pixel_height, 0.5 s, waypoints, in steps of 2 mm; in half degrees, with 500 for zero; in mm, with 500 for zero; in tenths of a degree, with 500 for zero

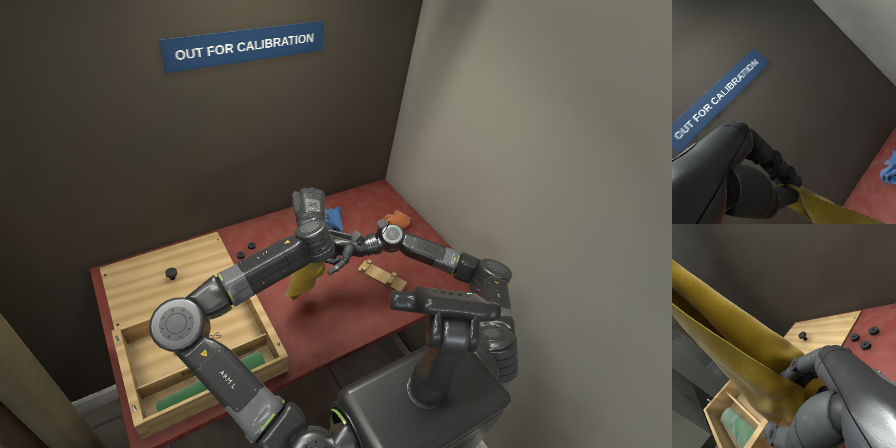R 52 960 812, -56 26 -78, -81 0 58, 28, tips 15 25 125, 24 68 126, 6 69 125, -10 40 66, -21 39 59. L -3 749 815, -16 81 57, -1 58 -82, 0, tips 14 -38 126, 24 -47 125, 8 -50 126, -10 -43 56, -22 -41 51. Base. Camera 2026, 6 69 72, 100 -9 0

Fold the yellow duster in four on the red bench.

R323268527500500500501t500500500i500500500m500500500r500500500l500500500 L309210639500500500501t503480493i497507497m498508495r500500500l500500500 B500500500
